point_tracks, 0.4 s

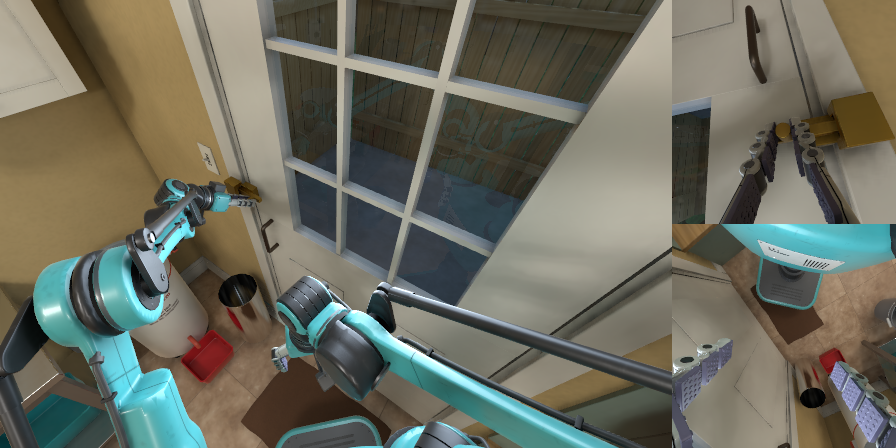R -46 295 607, 0 68 73, -98 13 -12, 116. L -291 -76 926, 44 -2 90, -82 -42 39, 17. Camera 1791, 0 -68 -73
0: (309.8, 338.4, 0.520)
1: (344.5, 354.1, 0.615)
2: (281.7, 365.7, 0.599)
10: (216.6, 197.9, 0.818)
11: (242.4, 197.8, 0.933)
12: (250.3, 202.2, 0.919)

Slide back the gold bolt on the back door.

0: (310.4, 339.0, 0.519)
1: (344.9, 354.6, 0.614)
2: (282.1, 366.2, 0.598)
10: (228.7, 204.8, 0.798)
11: (255.5, 205.1, 0.909)
12: (259.9, 207.5, 0.901)
